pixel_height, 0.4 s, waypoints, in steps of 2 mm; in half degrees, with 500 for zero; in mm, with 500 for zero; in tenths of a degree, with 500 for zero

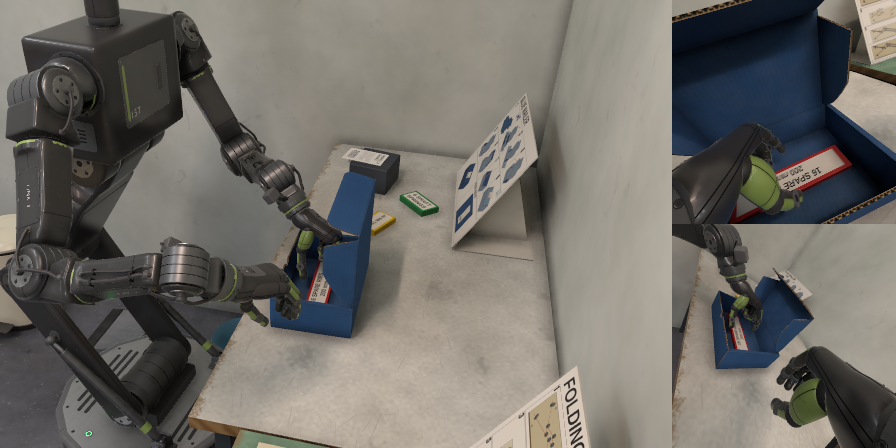R -83 694 848, 22 96 15, 75 -27 61, 20, tips 15 29 124, 21 64 125, 4 64 126, -12 65 121, -28 67 109. L -1 783 1088, 1 92 -39, -98 9 19, 39, tips 16 -9 124, 15 -83 125, 6 -44 67, -10 -43 59, -22 -40 53. Base. Camera 1614, 2 52 86, 100 -4 0

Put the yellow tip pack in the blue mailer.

R271312460500500500499t500500500i500500501m500500500r500500500l500500500 L321259434497500486499t500499500i500500500m500500506r500503506l501501506 B500500500
